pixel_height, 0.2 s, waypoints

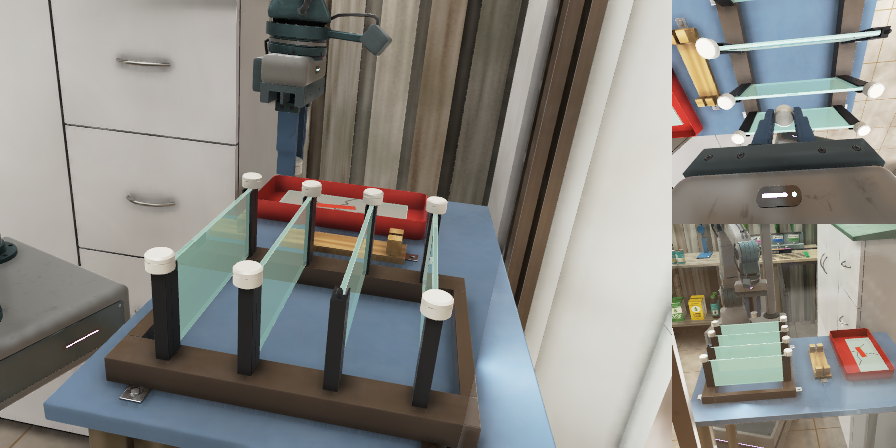R -41 165 599, -1 100 0, -17 0 -99, 27. Camera 375, 3 37 93, 100 -8 0

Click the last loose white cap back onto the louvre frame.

R303177206500500500473
